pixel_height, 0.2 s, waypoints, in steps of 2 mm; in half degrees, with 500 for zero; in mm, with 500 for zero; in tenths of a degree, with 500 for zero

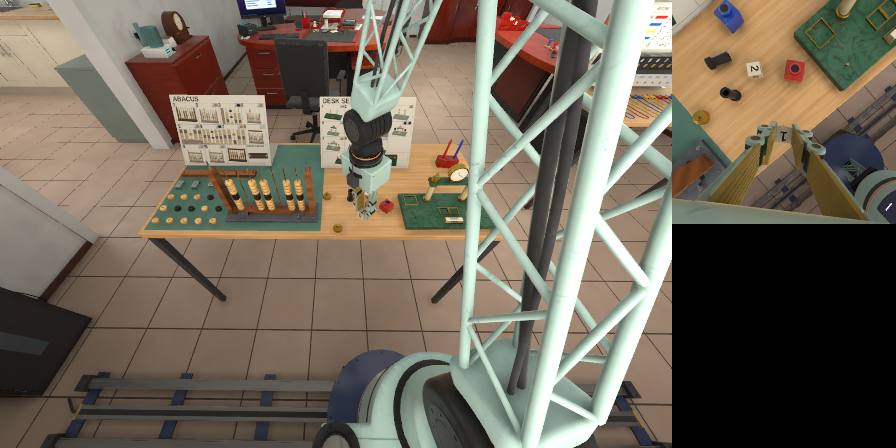R 101 598 536, 8 99 9, 66 1 -75, 28. Base. Camera 1447, 0 79 62, 100 0 0

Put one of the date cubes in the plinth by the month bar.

R377207424500532498490 B500500500
